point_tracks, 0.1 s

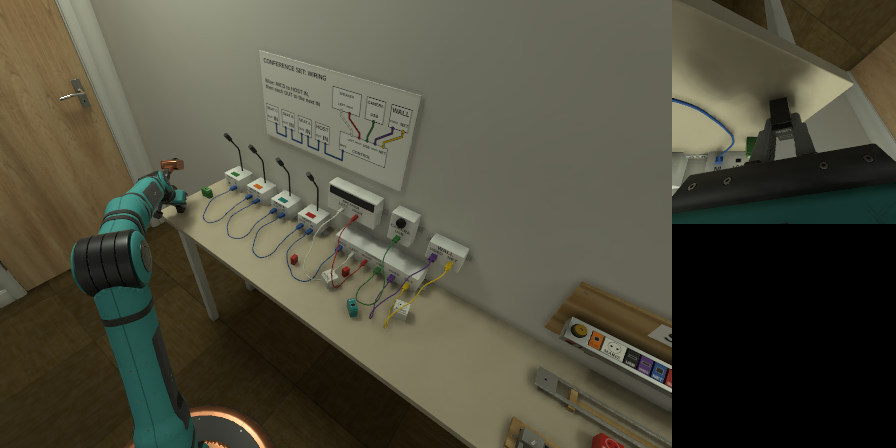R -648 -80 1342, -7 24 97, -100 -1 -6, 22. Base. Camera 880, 5 -76 -65
0: (166.5, 194.2, 1.226)
1: (184.4, 203.8, 1.343)
2: (174.0, 203.6, 1.341)
base: (0.000, 0.000, 0.000)

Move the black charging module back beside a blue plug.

0: (165.8, 188.6, 1.196)
1: (181.4, 198.8, 1.313)
2: (176.3, 198.8, 1.311)
